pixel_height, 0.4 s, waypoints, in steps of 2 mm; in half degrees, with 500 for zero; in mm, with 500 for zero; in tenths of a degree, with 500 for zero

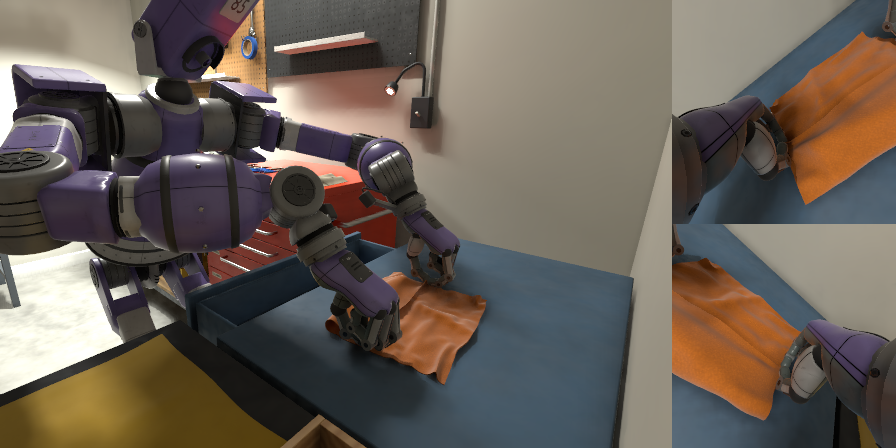R 44 295 414, 0 100 0, 86 0 -50, 0, tips 17 39 107, 19 50 108, 7 45 63, -10 43 56. L 177 294 606, 0 100 0, -77 0 64, 0, tips 16 -39 106, 20 -51 108, 7 -45 62, -10 -43 56. Base. Camera 1156, 0 28 96, 100 -1 0

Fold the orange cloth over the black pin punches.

R365348430500500500514t500486499i498519499m500499510r500499508 L429285431500500500513t501514502i498483500m500502508r500503509 B500500500
